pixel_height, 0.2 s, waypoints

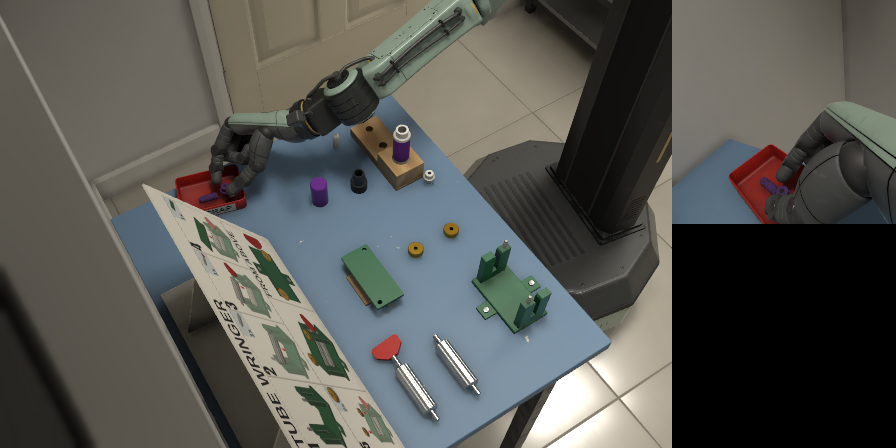R -225 995 761, -50 67 -54, -73 0 68, 7, tips 19 38 148, 21 74 150, 8 54 76, -14 51 68. Base. Camera 1036, -3 83 56, 100 4 0

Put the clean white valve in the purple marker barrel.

R225180041500500500506t500496500i500504500m500499508r500497508 B500500500
